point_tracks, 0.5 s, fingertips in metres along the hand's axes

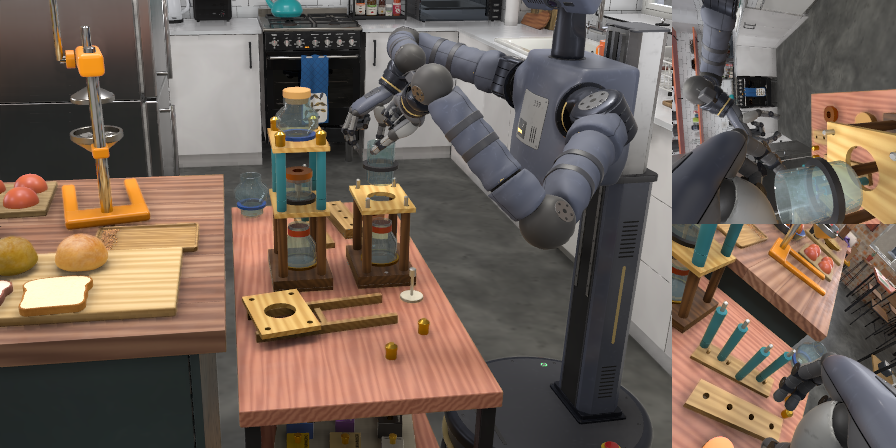R 72 -192 1861, -1 93 36, -98 6 -16, 35, tips 15 22 124, 24 72 125, 6 72 125, -10 40 66, -21 39 60. L 94 -157 1549, -65 56 52, -41 33 -85, 34, tips 15 -13 125, 15 -79 126, 6 -45 63, -10 -43 56, -22 -42 51. Base. Camera 699, 0 -93 -36
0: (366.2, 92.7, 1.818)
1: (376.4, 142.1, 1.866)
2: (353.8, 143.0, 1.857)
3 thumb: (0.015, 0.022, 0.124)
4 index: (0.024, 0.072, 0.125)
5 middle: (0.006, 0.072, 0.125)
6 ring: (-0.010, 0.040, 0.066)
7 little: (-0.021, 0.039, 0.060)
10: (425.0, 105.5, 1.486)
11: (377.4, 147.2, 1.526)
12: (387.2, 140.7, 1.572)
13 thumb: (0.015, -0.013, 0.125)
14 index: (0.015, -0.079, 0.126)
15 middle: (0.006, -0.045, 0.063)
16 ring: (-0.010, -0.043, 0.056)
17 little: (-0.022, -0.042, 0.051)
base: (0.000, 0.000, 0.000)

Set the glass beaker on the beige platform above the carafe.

0: (366.3, 92.7, 1.817)
1: (376.5, 142.1, 1.866)
2: (353.8, 143.0, 1.856)
3 thumb: (0.014, 0.022, 0.124)
4 index: (0.024, 0.073, 0.126)
5 middle: (0.006, 0.071, 0.125)
6 ring: (-0.010, 0.040, 0.065)
7 little: (-0.021, 0.039, 0.059)
10: (424.3, 116.5, 1.506)
11: (379.6, 155.4, 1.559)
12: (387.9, 150.6, 1.591)
13 thumb: (0.015, -0.026, 0.123)
14 index: (0.016, -0.067, 0.124)
17 little: (-0.021, -0.041, 0.051)
